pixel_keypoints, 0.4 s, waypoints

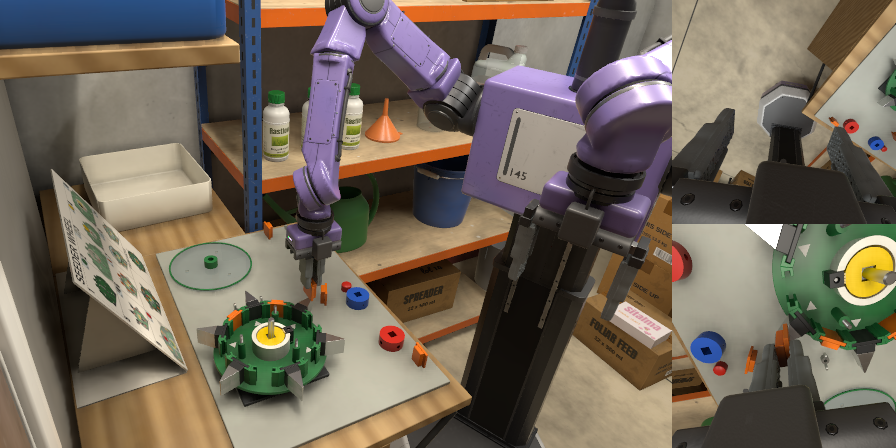R -49 108 1022, -7 85 53, -88 19 -43, 13. L 258 70 589, -7 85 52, -79 -36 49, 94. Base. Camera 770, 7 -85 -52

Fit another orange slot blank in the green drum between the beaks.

R483536465484611463475615468 L758451500676560500776622500 B500500500
